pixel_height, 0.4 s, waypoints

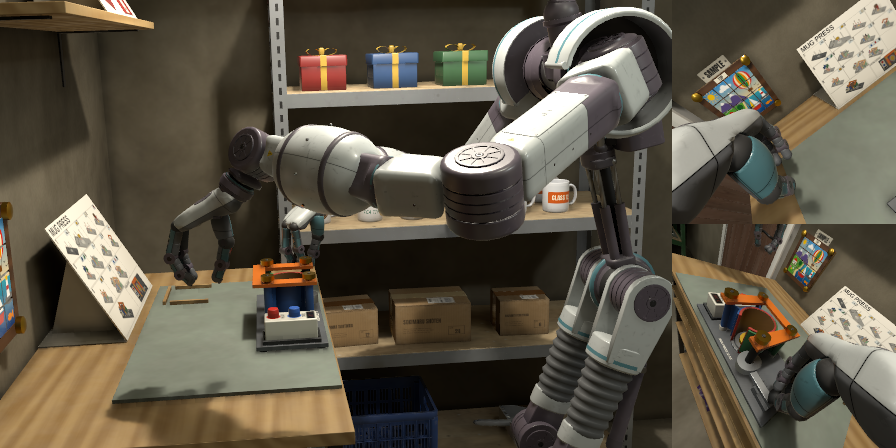R -93 513 1914, 0 100 0, -82 0 -58, 4, tips 22 43 153, 34 66 155, 9 70 155. L -259 404 1444, -1 100 0, 100 1 -2, 28, tips 21 -34 153, 34 -82 155, 10 -82 155. Base. Camera 623, -1 22 98, 100 3 0

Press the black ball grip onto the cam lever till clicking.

R304262106500500500496t500507500i500498499m500495500 L203272218500500500501t500500500i500500500m500500500
